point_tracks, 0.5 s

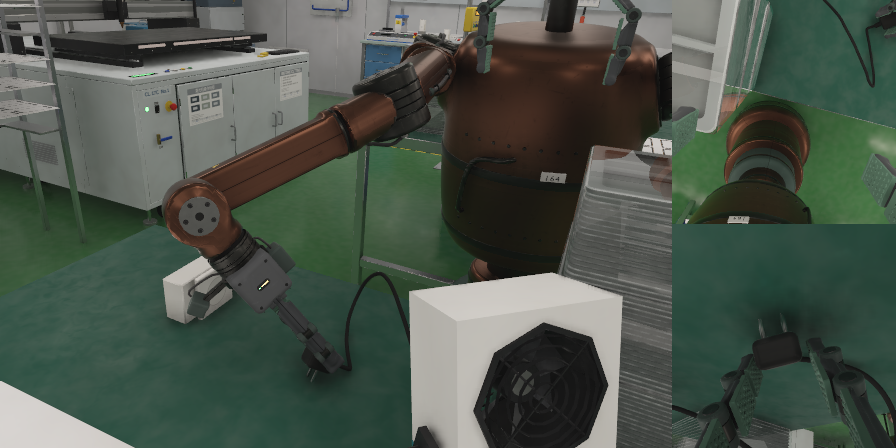R -21 179 729, 57 73 37, -40 -15 90, 45. L 262 -185 649, -3 91 41, -88 -22 41, 138. Camera 1269, 3 -91 -41
0: (267.9, 291.0, 0.684)
1: (329.0, 357.4, 0.699)
2: (312.0, 340.3, 0.758)
10: (562.1, -28.5, 0.600)
11: (479.2, 70.9, 0.682)
12: (610.6, 83.6, 0.616)

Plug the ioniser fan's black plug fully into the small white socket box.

0: (270.7, 293.0, 0.685)
1: (325.9, 353.6, 0.719)
2: (319.3, 347.0, 0.741)
10: (562.6, -28.6, 0.600)
11: (479.6, 70.7, 0.681)
12: (611.1, 83.5, 0.616)
